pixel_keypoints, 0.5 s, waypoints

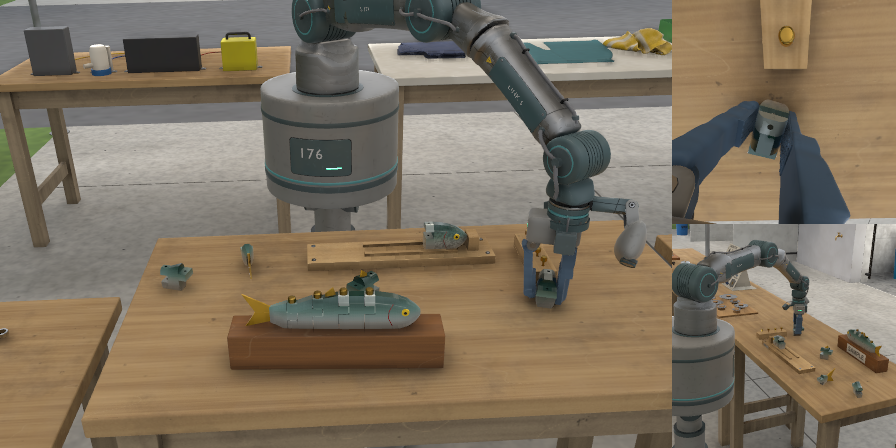R 375 119 1137, 1 90 44, 96 11 -26, 31. Base. Camera 631, -2 -90 -44

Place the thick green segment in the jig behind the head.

R728484489704577489732582490 B500500500
